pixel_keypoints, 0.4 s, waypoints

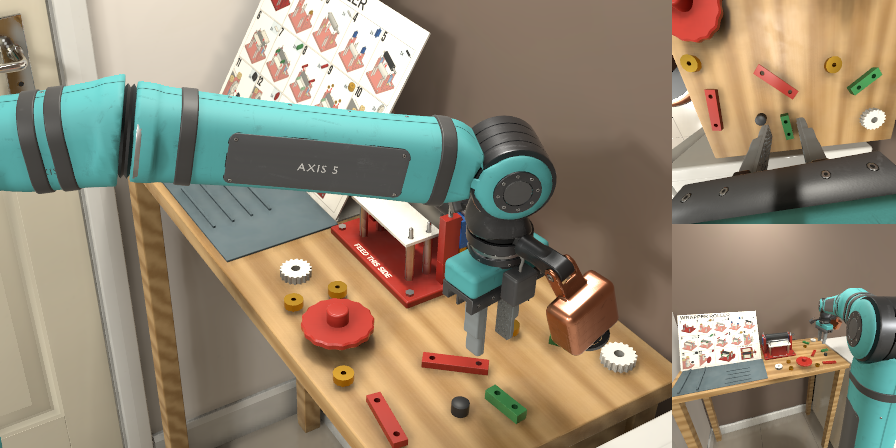R 174 125 1141, 2 81 59, 80 -36 47, 35. Base. Camera 837, 0 -82 -57

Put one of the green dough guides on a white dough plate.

R686595497657734495691705496 B500500500
